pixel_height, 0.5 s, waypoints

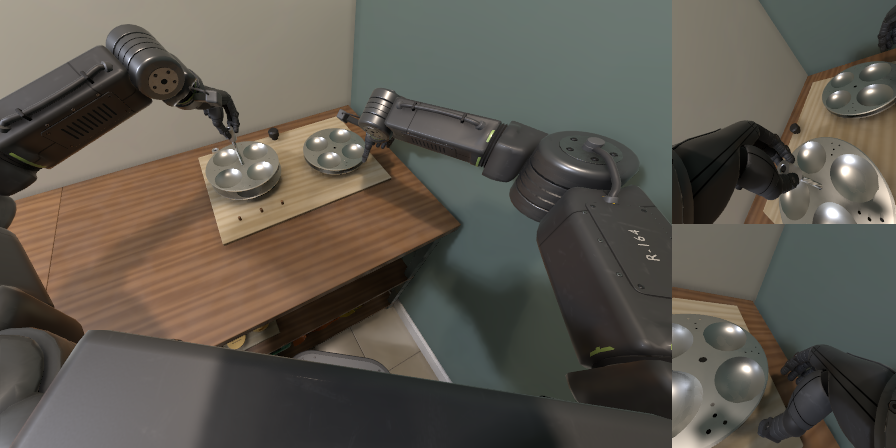R 94 436 526, -15 99 8, 47 0 88, 60, tips 13 3 104, 18 75 105, 3 76 105, -10 76 102, -23 76 91. L -237 337 471, 0 100 0, -18 0 -98, 11, tips 13 -28 104, 20 -51 105, 5 -53 105, -9 -36 47, -18 -35 43. Base. Camera 502, 0 83 55, 100 0 0

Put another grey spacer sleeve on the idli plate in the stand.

R369149066500500500501t500500500i500499500m500500500r500500500l500502499 L236146122500500500489t500490497i499503499m500507498r500500500l500500500 B500500500
